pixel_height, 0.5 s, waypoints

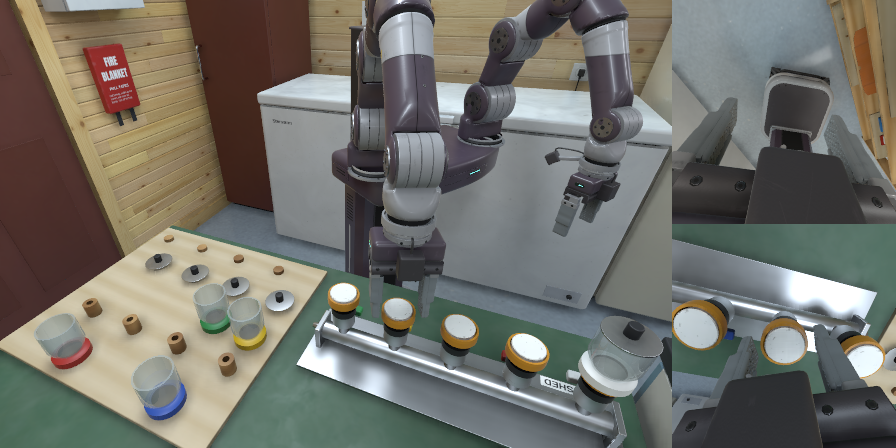R 88 391 377, -2 100 -9, -100 -2 -1, 61. L 534 442 675, 0 100 0, -86 0 -51, 94. Base. Camera 537, -1 54 84, 100 2 0

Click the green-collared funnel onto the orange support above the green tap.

R351276186497529500516 L573221095500500500500 B501501500
